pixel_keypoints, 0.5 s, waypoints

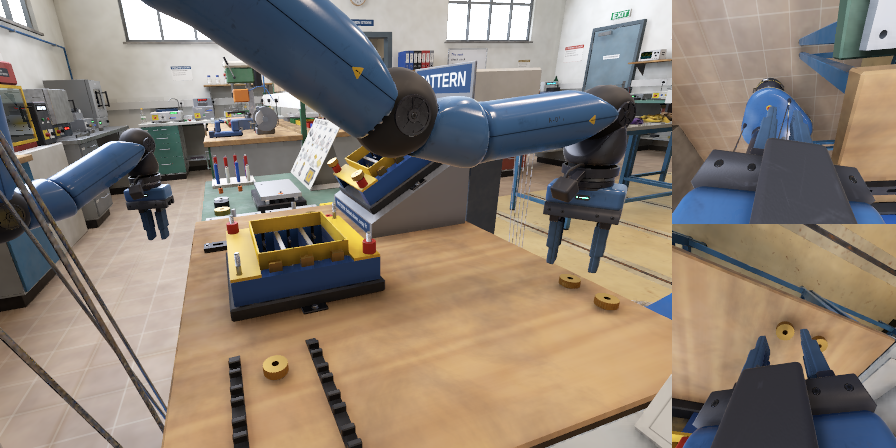R 380 56 578, 5 94 33, 76 18 -62, 46. L -452 25 917, 5 94 34, 100 -6 3, 22. Base. Camera 313, -4 -94 -34

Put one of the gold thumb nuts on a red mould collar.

R747472517710569516757586518 L312445500 B500500500
